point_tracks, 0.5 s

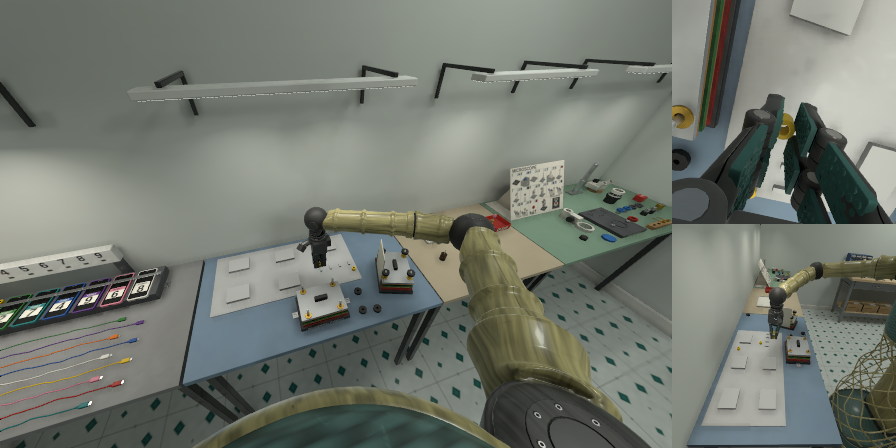R -70 158 939, 0 76 65, -30 -62 72, 13. Base. Camera 830, 0 -77 -64
0: (316.8, 240.4, 0.861)
1: (319.2, 263.6, 0.927)
2: (317.3, 257.8, 0.951)
base: (0.000, 0.000, 0.000)

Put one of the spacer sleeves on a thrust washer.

0: (329.0, 246.7, 0.783)
1: (330.3, 270.5, 0.853)
2: (328.9, 266.5, 0.868)
